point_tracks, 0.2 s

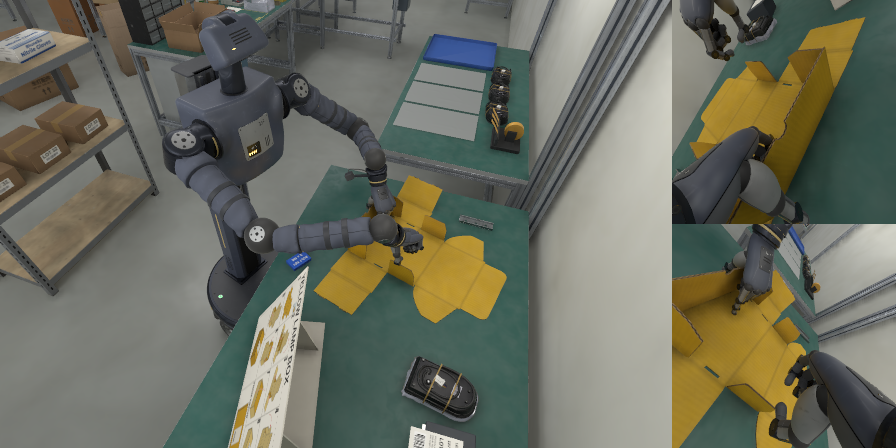R 206 99 1134, 21 78 59, 58 -59 57, 14, tips 17 26 106, 17 68 108, 7 43 74, -10 40 66, -21 39 60. L 141 -21 1369, -9 56 83, -41 -78 48, 66, tips 15 8 124, 15 -103 125, 6 -43 74, -10 -40 66, -21 -39 59. Base. Camera 1797, 2 -69 -72
0: (399.7, 225.0, 1.063)
1: (401.4, 260.0, 1.124)
2: (406.8, 252.7, 1.143)
3: (0.017, 0.026, 0.106)
4: (0.017, 0.068, 0.108)
5: (0.007, 0.043, 0.074)
6: (-0.010, 0.040, 0.066)
7: (-0.021, 0.039, 0.060)
10: (380.5, 196.6, 1.270)
11: (368.7, 208.0, 1.390)
12: (379.6, 226.4, 1.348)
13: (0.015, 0.008, 0.124)
14: (0.015, -0.103, 0.125)
15: (0.006, -0.043, 0.074)
16: (-0.010, -0.040, 0.066)
17: (-0.021, -0.039, 0.059)
base: (0.000, 0.000, 0.000)

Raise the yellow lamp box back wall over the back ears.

0: (405.8, 234.2, 1.070)
1: (409.3, 269.2, 1.127)
2: (414.6, 261.8, 1.146)
4: (0.017, 0.067, 0.108)
10: (381.6, 201.3, 1.278)
11: (368.7, 209.9, 1.399)
12: (379.7, 229.9, 1.361)
14: (0.017, -0.115, 0.119)
15: (0.006, -0.043, 0.075)
16: (-0.010, -0.040, 0.065)
